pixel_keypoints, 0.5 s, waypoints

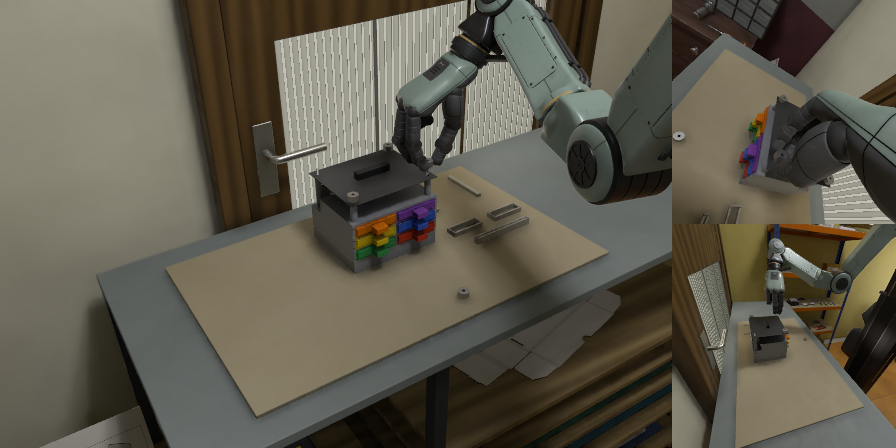R 153 -109 1055, 5 85 53, -96 18 -20, 8, tips 19 43 148, 31 70 150, 8 70 150, -13 51 68. Base. Camera 654, -6 -85 -53

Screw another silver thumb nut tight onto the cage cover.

R594296506597397505587401506t501511497i499493498m500494498r500499501 B500500500
